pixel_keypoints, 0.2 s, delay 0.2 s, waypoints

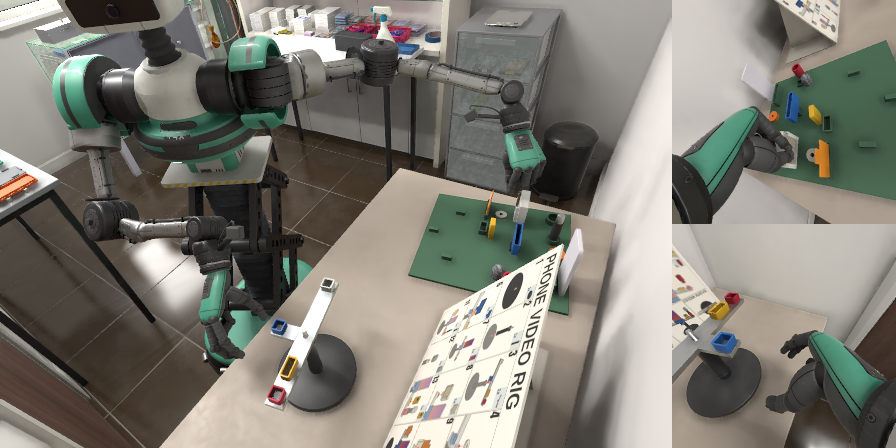R -168 213 747, 62 72 33, -43 65 -63, 72, tips 15 3 124, 24 90 126, 6 91 125, -10 40 66, -21 39 60. L 430 -87 938, 14 72 67, -10 -67 74, 0, tips 15 -37 125, 17 -49 125, 6 -44 74, -10 -40 65, -22 -39 59. Base. Camera 721, -12 -73 -68

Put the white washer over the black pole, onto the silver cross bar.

R369602500427631503399694498t500500500i500500500m501500500r500500500l501500499 L693378498676441494681447495t500497499i500498500m500500499r500500500l500500500 B500500500
